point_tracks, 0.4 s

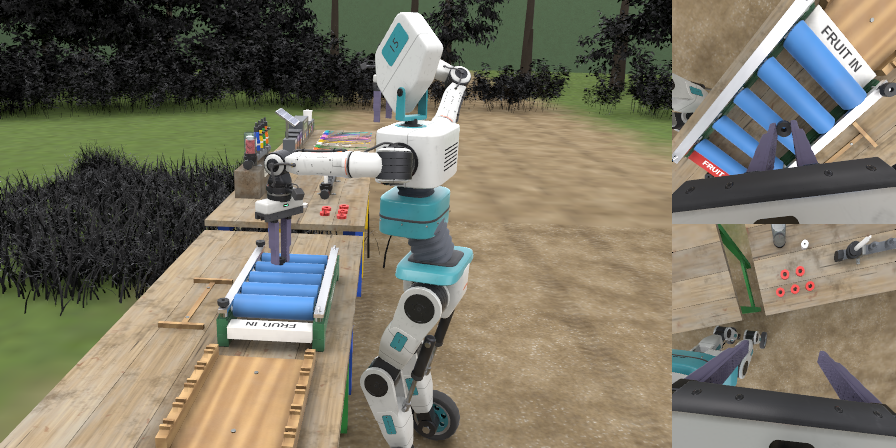R 186 -424 2384, -1 96 29, 41 -26 87, 128. L -149 91 1607, -2 95 30, -68 21 -70, 25. Base. Camera 721, 1 -96 -29
0: (383.1, 85.3, 2.349)
1: (375.4, 118.3, 2.320)
2: (388.1, 114.3, 2.449)
10: (278.7, 214.1, 1.572)
11: (272.9, 259.3, 1.592)
12: (285.5, 255.1, 1.623)
base: (0.000, 0.000, 0.000)

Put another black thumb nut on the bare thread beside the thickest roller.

0: (383.1, 85.3, 2.349)
1: (375.5, 118.3, 2.320)
2: (388.1, 114.3, 2.449)
10: (294.8, 224.5, 1.487)
11: (292.8, 271.0, 1.514)
12: (297.5, 268.6, 1.530)
